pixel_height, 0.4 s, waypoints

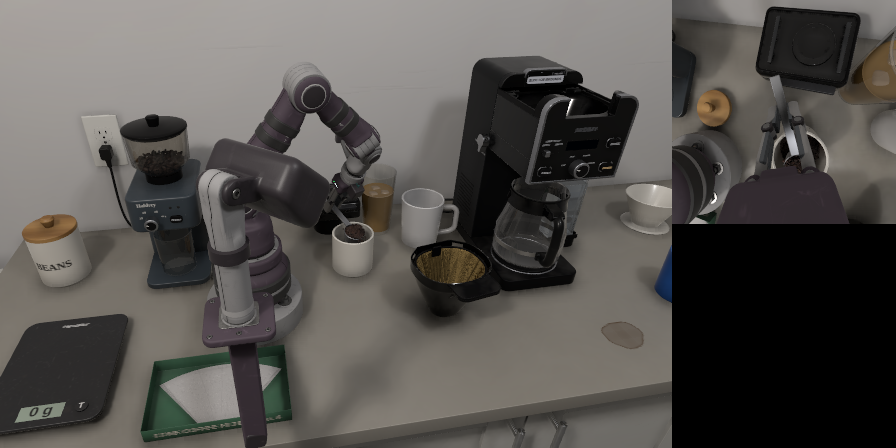R -6 479 844, -31 83 46, 82 0 57, 11. Camera 601, 0 53 85, 100 0 0

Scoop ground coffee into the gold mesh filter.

R335195147481483484490
